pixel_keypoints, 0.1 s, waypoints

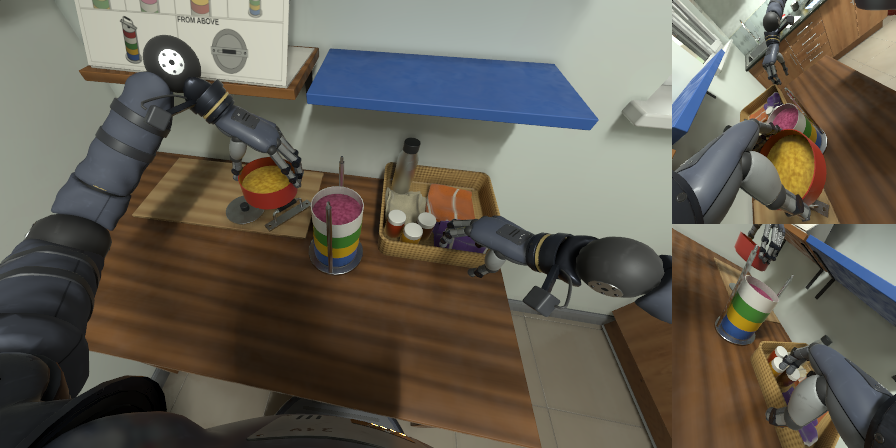R 247 63 520, -14 44 89, -54 -78 30, 59, tips 15 10 125, 24 84 126, 7 84 126, -10 40 66, -21 39 60. L -138 -91 522, 1 62 78, -99 -10 9, 96, tips 16 14 122, 21 -110 122, 4 -107 126, -12 -103 122, -28 -98 106. Base. Head 8 52. Camera 596, 0 -62 -79

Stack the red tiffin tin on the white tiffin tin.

R665508501636571500609522500t500500500i500500500m500500500r500500500l500501498 L431339482418421489471430481t495472502i496529506m502524501r503508501l500499499 B500500500 E501500
